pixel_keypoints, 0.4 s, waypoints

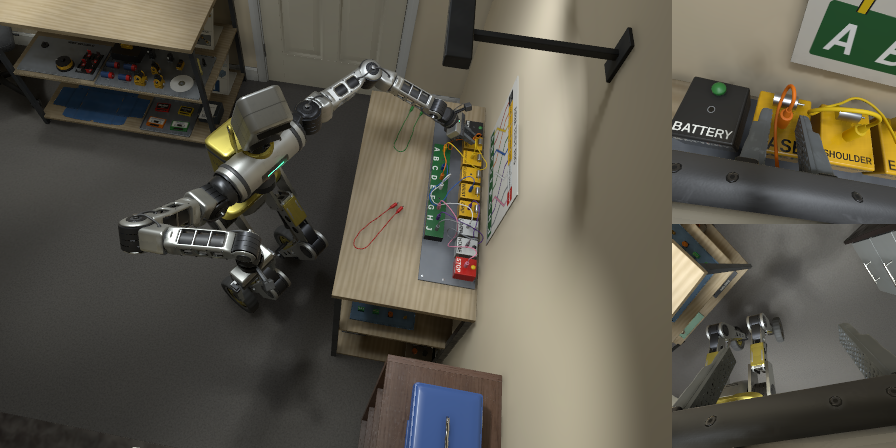R -218 156 1399, -3 49 87, -64 66 -39, 110. L 529 -334 2001, 75 44 49, -18 85 -49, 26. Base. Camera 1634, 3 -49 -87

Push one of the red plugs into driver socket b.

R415556500 L597312461609355466613342465 B500500500
